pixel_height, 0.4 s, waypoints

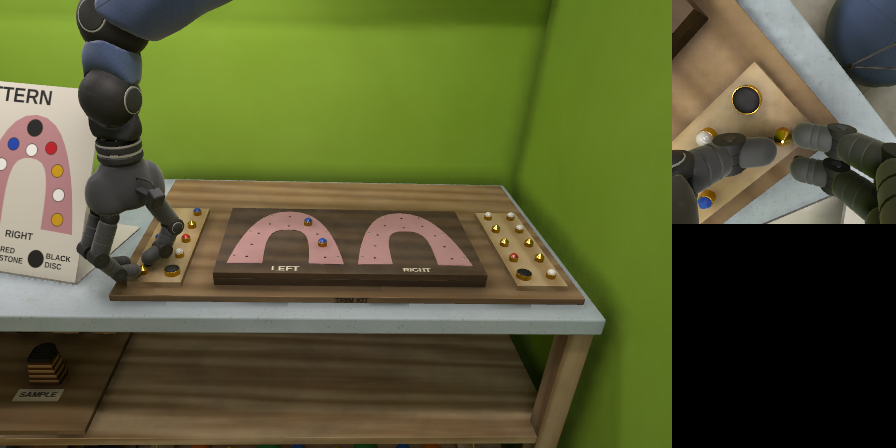R -287 454 696, 0 100 0, -68 1 -73, 11, tips 0 -18 159, 15 16 161, -15 16 160. Base. Camera 484, 2 47 88, 100 -4 0

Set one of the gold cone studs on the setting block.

R138267028500500500494t500500499i500496499m500492500 B500500500
